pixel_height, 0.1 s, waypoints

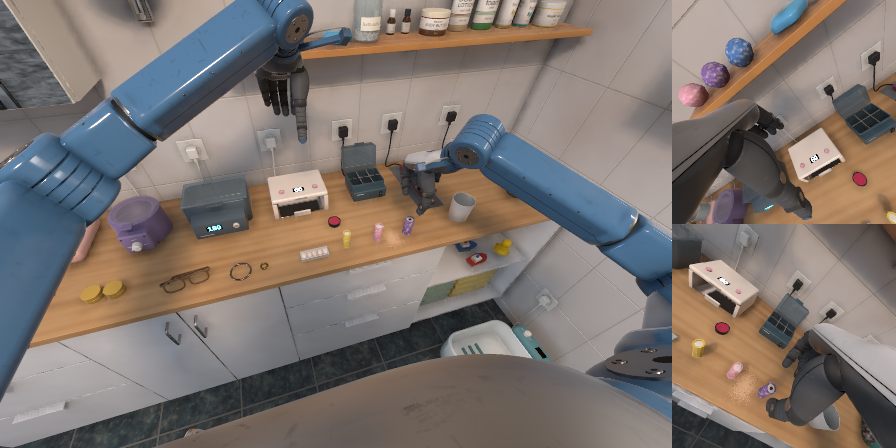R 227 518 608, 1 100 0, -28 0 96, 44, tips 21 22 176, 21 112 178, 9 62 105, -14 57 94, -30 56 85. L -105 318 687, 0 100 0, 28 0 -96, 136, tips 22 15 175, 30 -149 177, 6 -149 178, -18 -150 173, -40 -147 146. Camera 692, 0 72 70, 100 0 0

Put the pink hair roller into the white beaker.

R401203154500501501499t500500500i501500500m500500500r499500500l500500500 L295120374500500500500
